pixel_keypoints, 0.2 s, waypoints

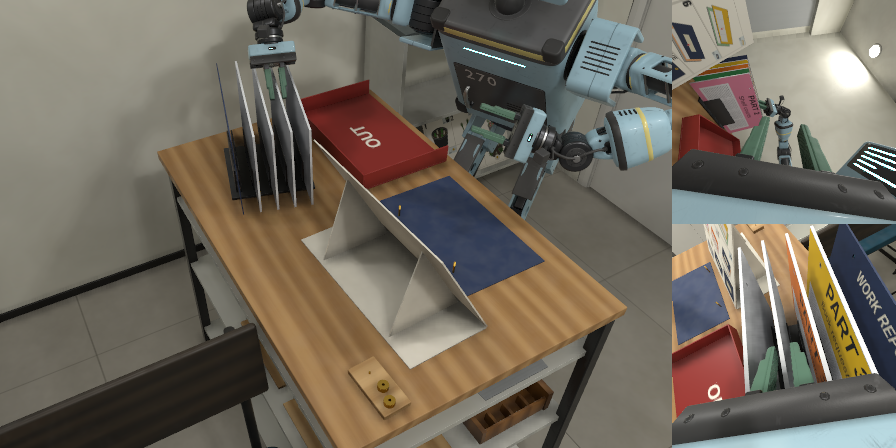R -142 -317 1579, 15 99 3, -98 15 -16, 19. L 311 -225 1385, -94 -34 5, 30 -88 -37, 40. Base. Camera 1020, 0 -75 -66

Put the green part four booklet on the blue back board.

R434235502445307501438308503 L693378507651320507637357505 B500500500
